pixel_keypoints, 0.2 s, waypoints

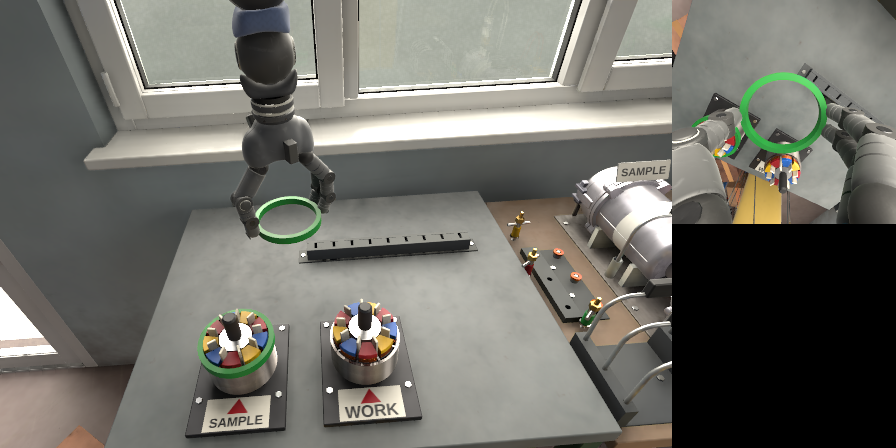R -84 -21 681, 3 76 64, 83 -38 41, 108, tips 0 -67 177, 15 63 178, -15 62 178. Base. Camera 593, -4 -77 -63

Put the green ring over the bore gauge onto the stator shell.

R466415429442531437501491433t500528499i500478500m500478499 B500500500
